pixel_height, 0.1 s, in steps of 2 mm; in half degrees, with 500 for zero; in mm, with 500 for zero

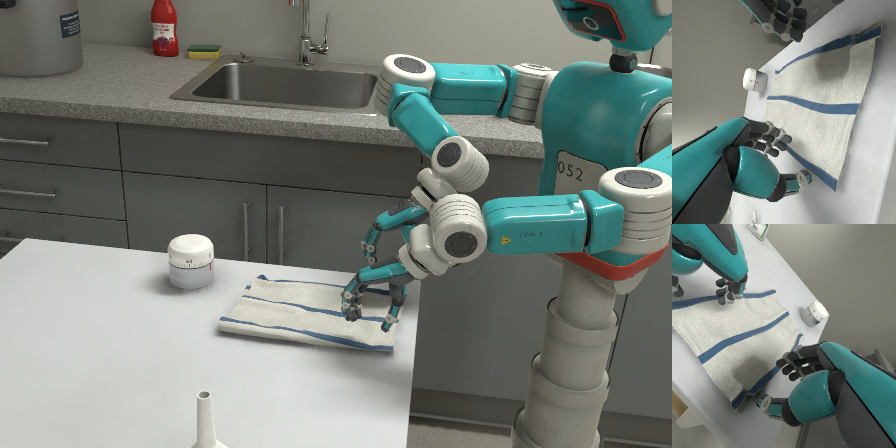R 91 480 881, -5 98 -19, -100 -4 3, 30, tips 10 11 82, 14 51 82, 2 51 82, -8 51 80, -19 52 72. L 62 493 765, -18 96 -21, 85 5 -53, 30, tips 10 -11 82, 14 -51 83, 3 -51 83, -9 -51 81, -18 -52 72. Camera 1452, 2 43 90, 100 -4 0

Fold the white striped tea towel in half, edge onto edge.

R387259487496500500501t500500500i500500500m500500500r500500500l500500500 L368318479507482496501t500500500i499500500m500500500l500500500
